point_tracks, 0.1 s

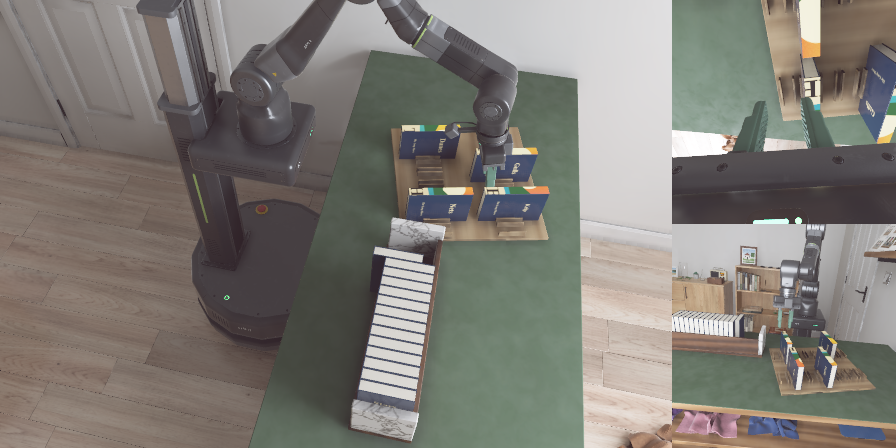R 357 -113 1417, 14 63 77, 3 -78 63, 33. Base. Camera 1281, 0 -60 -80
0: (490.7, 136.6, 1.325)
1: (489.4, 182.7, 1.400)
2: (486.6, 166.3, 1.433)
base: (0.000, 0.000, 0.000)

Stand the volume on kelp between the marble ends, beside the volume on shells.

0: (516.2, 138.5, 1.351)
1: (506.0, 183.3, 1.429)
2: (502.3, 167.0, 1.462)
